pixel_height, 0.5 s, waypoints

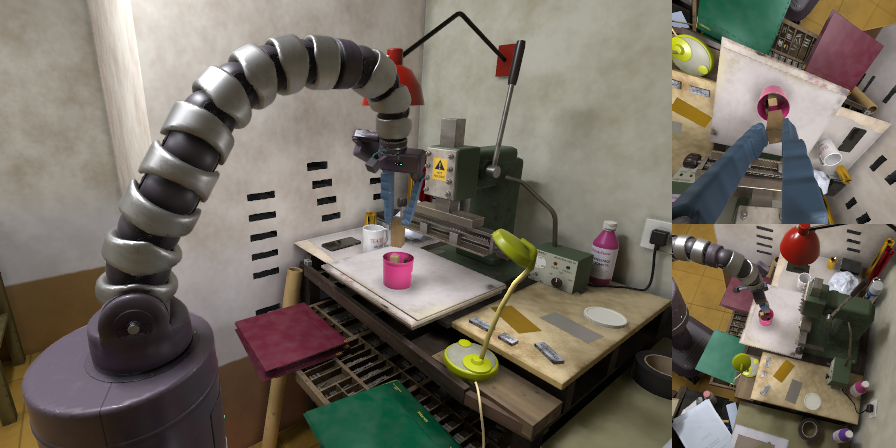R 141 286 945, 5 98 21, -90 -5 44, 28. Camera 594, 0 30 95, 100 1 0

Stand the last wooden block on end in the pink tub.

R390217306498494499494
